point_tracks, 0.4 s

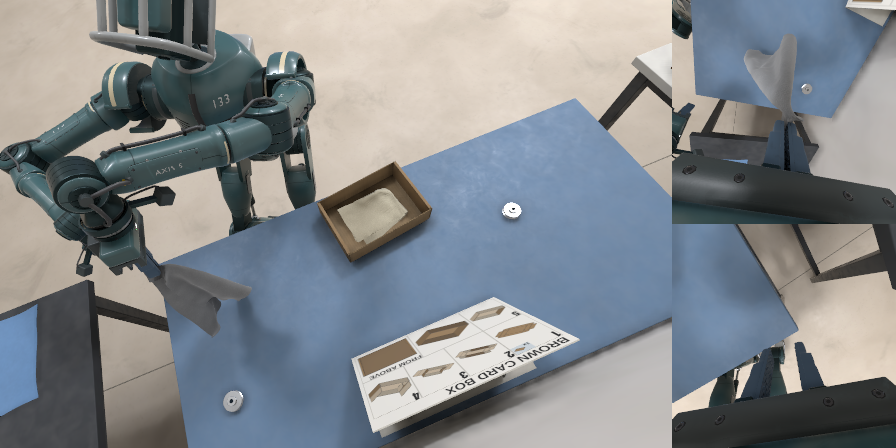R -554 87 965, 12 42 90, -99 9 9, 28. L -330 80 628, 6 64 77, 39 69 -60, 3. Base. Camera 1776, -11 -42 -90
0: (103.0, 237.9, 0.857)
1: (142.3, 253.8, 0.963)
2: (125.8, 255.1, 0.967)
10: (114.0, 225.4, 0.536)
11: (151.2, 272.5, 0.621)
12: (150.3, 262.8, 0.635)
base: (0.000, 0.000, 0.000)

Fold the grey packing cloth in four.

0: (103.1, 237.9, 0.857)
1: (142.3, 253.8, 0.963)
2: (125.8, 255.1, 0.967)
10: (106.0, 224.9, 0.540)
11: (139.0, 274.1, 0.622)
12: (141.7, 263.0, 0.638)
